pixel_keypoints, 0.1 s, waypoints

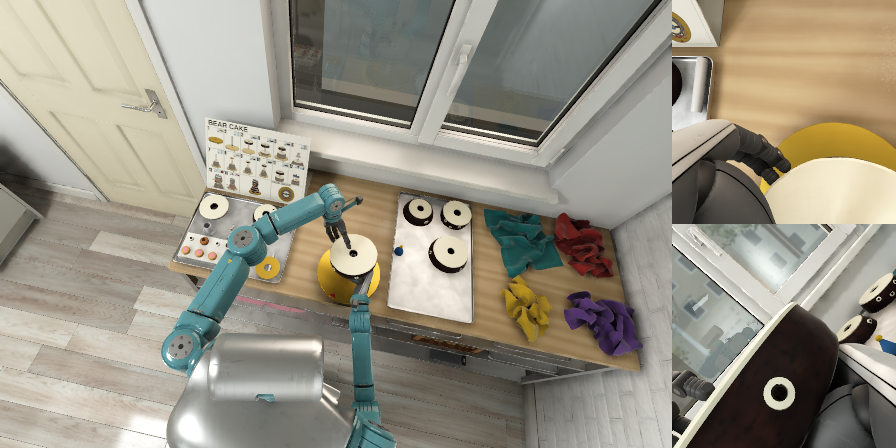R 51 121 1226, -59 -74 32, 80 -48 35, 48, tips 14 4 125, 14 90 125, 6 44 72. L 22 65 1208, 37 85 36, 47 17 -87, 70, tips 15 -6 125, 24 -93 126, 6 -90 125. Base. Camera 1263, 7 -49 -87

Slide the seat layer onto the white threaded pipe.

R534591501507557503520544500t502500500i501499500m500500499 L489483520509529510499525505t500496500i500503500m500504500 B500500500
